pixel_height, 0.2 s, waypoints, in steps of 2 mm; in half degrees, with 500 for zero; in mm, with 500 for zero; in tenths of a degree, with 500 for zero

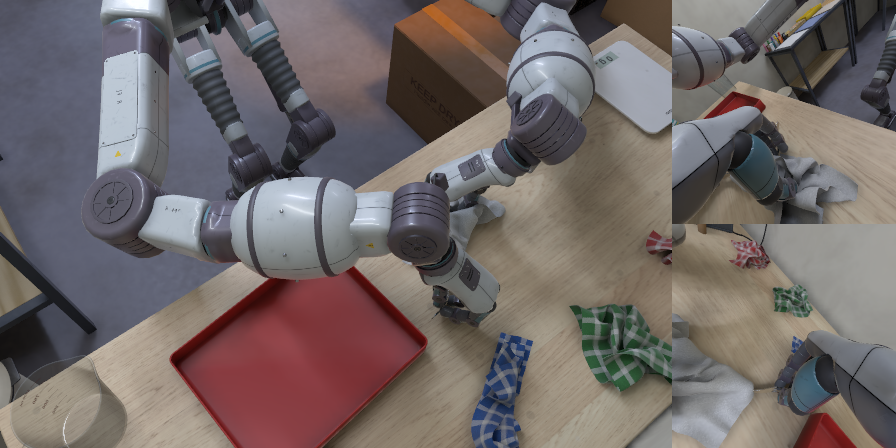R 186 907 374, -15 98 9, 87 18 -46, 0, tips 18 47 153, 31 64 154, 6 61 151. L 202 914 558, 0 100 0, 97 0 23, 47, tips 21 -25 153, 30 -93 154, 6 -91 155. Base. Camera 1790, 0 87 50, 100 0 0

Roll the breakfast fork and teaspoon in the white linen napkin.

R447301442500502500500t506530487i498488495m501484490 L447204445500500500499t500499500i500499500m500500500 B501500500
